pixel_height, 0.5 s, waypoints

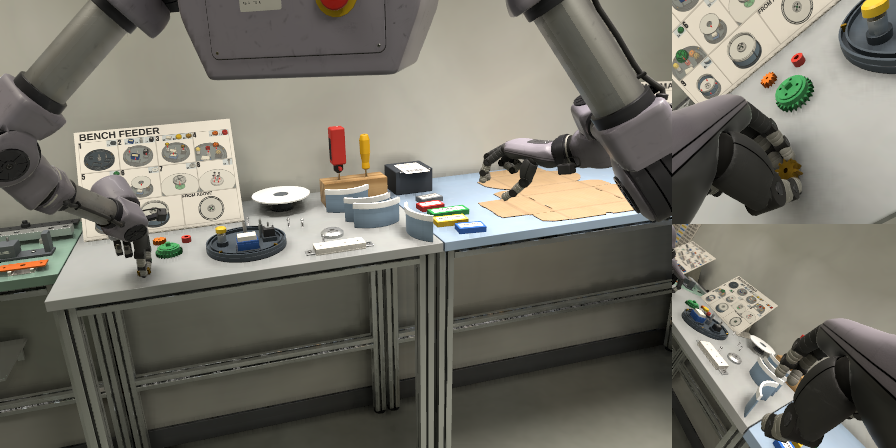R 308 325 1090, -42 83 38, -61 -56 56, 40, tips 15 19 124, 23 74 126, 5 75 125, -11 40 66, -27 38 60. L -456 487 1135, 0 100 0, 24 0 -97, 18, tips 15 -31 124, 22 -63 125, 5 -65 125, -11 -40 63, -27 -38 57. Base. Camera 503, -2 34 94, 100 6 0

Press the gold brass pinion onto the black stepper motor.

R495184177500500500501t500499500i500500500m500500500r500500499l500500500 L159237077500507500484t504470487i499513495m500518492r500499494l500499496 B500500500
